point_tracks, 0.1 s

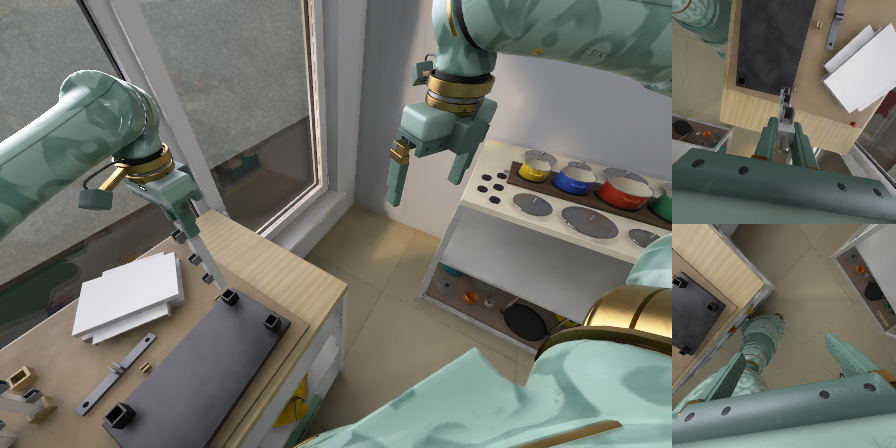R 139 -59 381, 0 71 71, 90 -31 31, 110. L -276 6 457, 0 70 71, -88 -34 34, 20. Base. Head -26 45. Camera 640, 0 -71 -71
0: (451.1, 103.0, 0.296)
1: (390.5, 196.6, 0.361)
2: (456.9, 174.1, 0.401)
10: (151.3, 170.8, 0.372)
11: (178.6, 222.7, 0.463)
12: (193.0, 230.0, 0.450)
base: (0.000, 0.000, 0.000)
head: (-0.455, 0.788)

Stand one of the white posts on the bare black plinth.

0: (451.1, 103.0, 0.296)
1: (390.5, 196.6, 0.360)
2: (457.0, 174.1, 0.401)
10: (152.9, 172.7, 0.374)
11: (182.9, 225.5, 0.463)
12: (190.7, 229.5, 0.456)
